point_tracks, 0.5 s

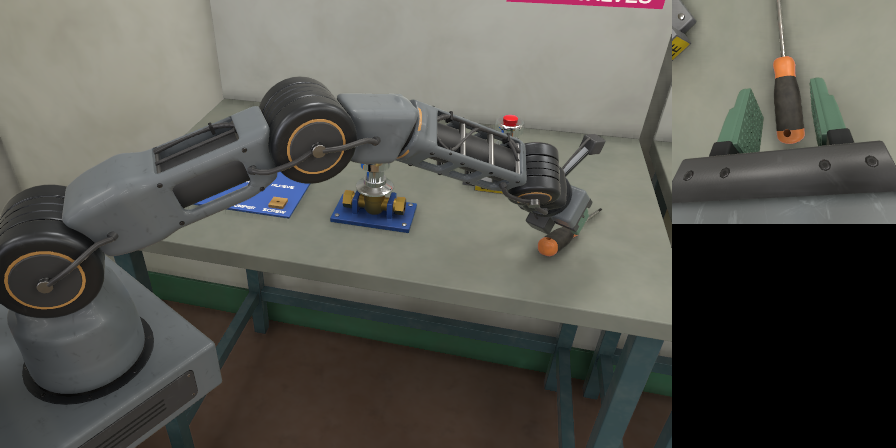R 371 -14 952, 53 29 80, 69 39 -60, 46. Base. Camera 1430, -2 -82 -57
0: (543.9, 190.1, 0.856)
1: (543.6, 206.8, 0.972)
2: (581.0, 222.2, 0.932)
base: (0.000, 0.000, 0.000)

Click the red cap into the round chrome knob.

0: (522.6, 145.9, 0.839)
1: (516.3, 182.0, 0.952)
2: (556.4, 180.0, 0.923)
